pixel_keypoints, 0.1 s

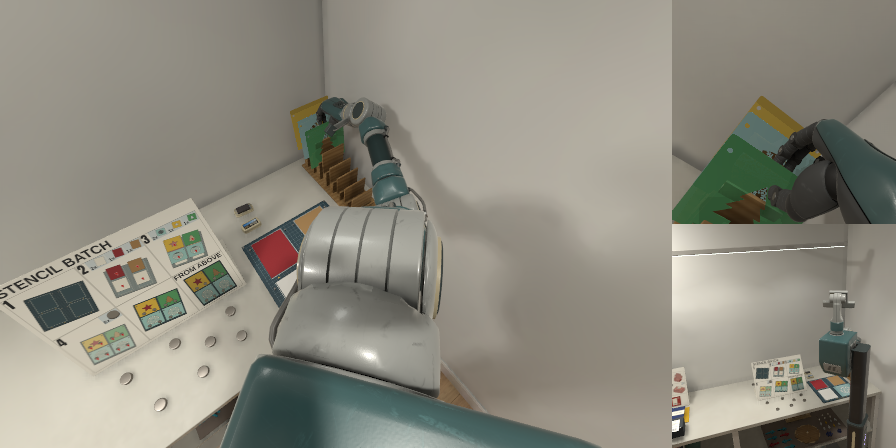R -33 -320 886, -25 21 95, -54 -84 5, 20, tips 14 30 124, 23 65 125, 6 64 126, -10 40 66, -22 39 59. Base. Head -77 57. Camera 786, 0 -55 -84

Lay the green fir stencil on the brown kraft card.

R498318500491358500487347500t501503500i500498500m500497500r500500500l500500500 B500500500
